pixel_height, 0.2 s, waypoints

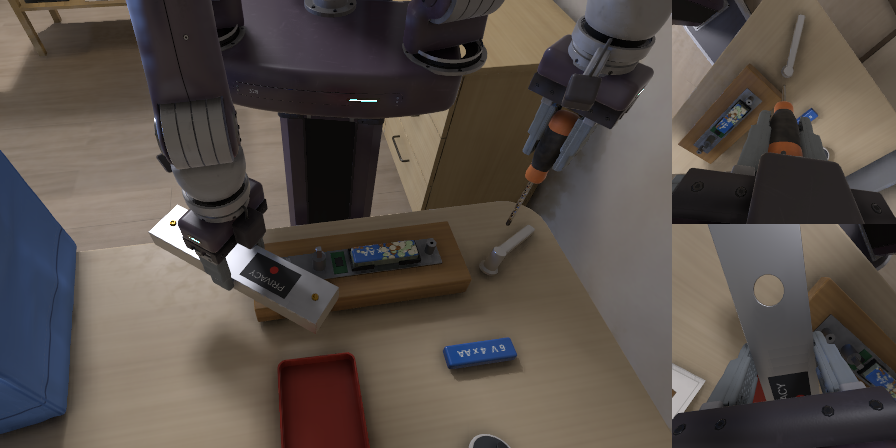R -119 484 315, 0 100 1, 50 -1 87, 58. L 269 351 394, 0 100 0, 70 0 -71, 30. Base. Camera 621, 2 79 62, 100 -2 0

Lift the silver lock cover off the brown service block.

R201274127499522501490 L548149270500500500491 B500500500
